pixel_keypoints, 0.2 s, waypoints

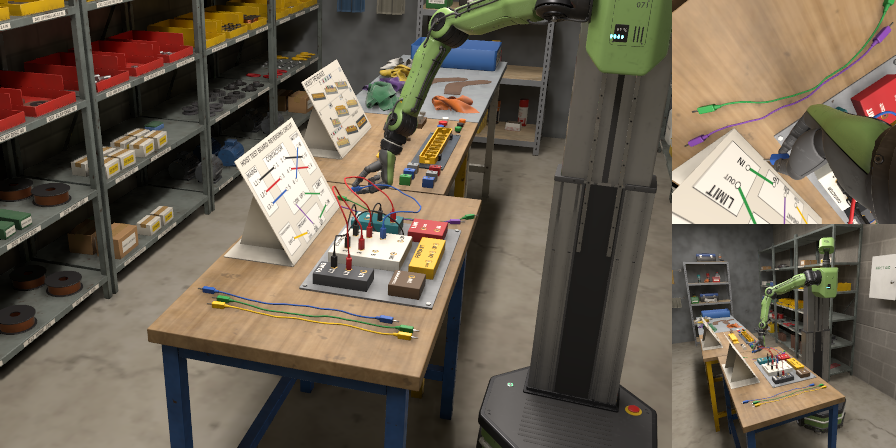R 65 -104 2219, -87 49 6, 49 84 25, 1, tips 15 36 124, 16 58 126, 7 45 63, -10 44 56. Base. Camera 1676, 1 -92 -40

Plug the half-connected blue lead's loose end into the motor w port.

R557409501521441502523446500t501512496i502487496m500500500r500500500 B500500500
